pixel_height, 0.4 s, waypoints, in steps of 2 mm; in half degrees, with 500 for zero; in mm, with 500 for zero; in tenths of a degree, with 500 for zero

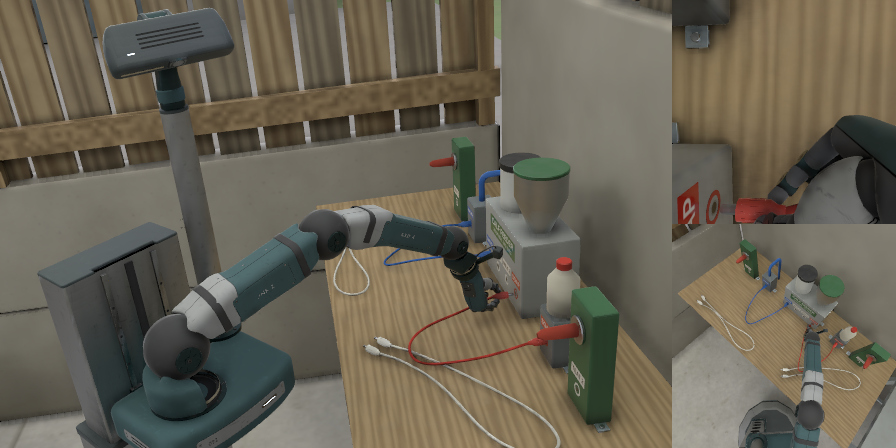R 294 909 1453, 60 48 64, -22 87 -44, 4, tips 16 33 124, 17 58 126, 6 45 63. Base. Camera 1780, -5 42 91, 99 11 0

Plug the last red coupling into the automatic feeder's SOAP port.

R496296436498499501496t502516495i502483494m500500500 B500500500
